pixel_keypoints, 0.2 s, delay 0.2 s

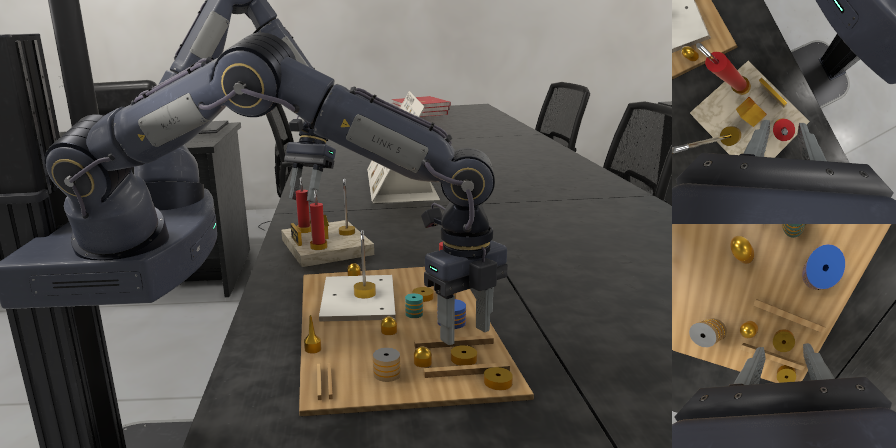R 186 150 870, 5 95 31, 87 -20 45, 55. L -78 -66 1413, -18 98 -7, -85 -12 52, 40. Base. Camera 483, -6 -95 -31

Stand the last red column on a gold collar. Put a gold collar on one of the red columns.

L474360492 B500500500
